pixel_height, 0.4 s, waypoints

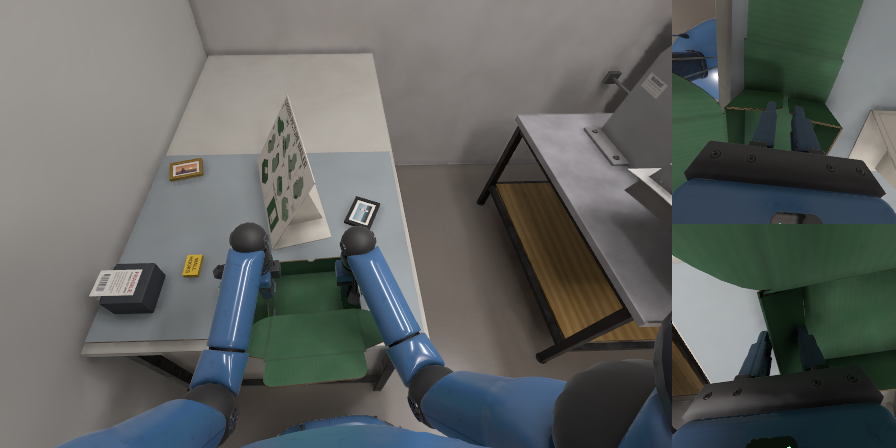R 47 806 378, 0 100 -2, -100 0 -10, 38. L -180 783 369, 1 100 -3, -10 3 99, 24. Base. Camera 870, 0 80 60, 100 0 0

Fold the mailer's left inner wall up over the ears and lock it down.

R354292053465500496478 L268290072498500500501
